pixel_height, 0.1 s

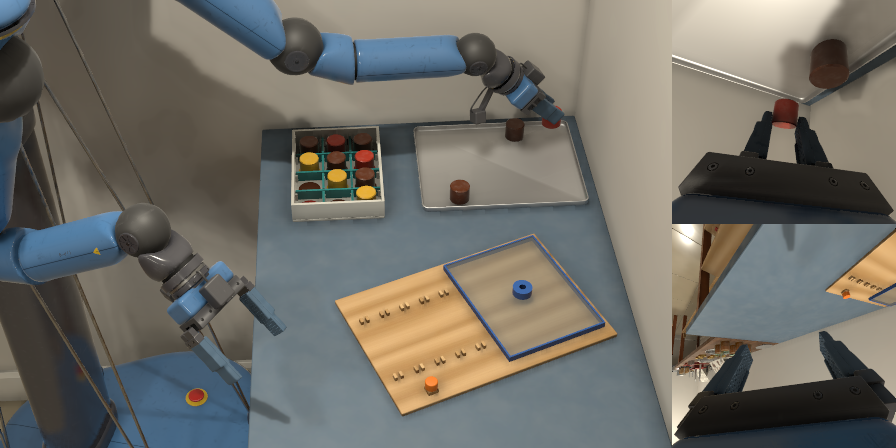R -162 1170 1023, 64 64 -42, 55 0 83, 94. L 351 1280 1696, 68 71 19, -28 1 96, 34. Base. Camera 1358, -3 68 74, 100 4 0

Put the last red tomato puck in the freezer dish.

R252349187 L536104101500500500499 B500500500
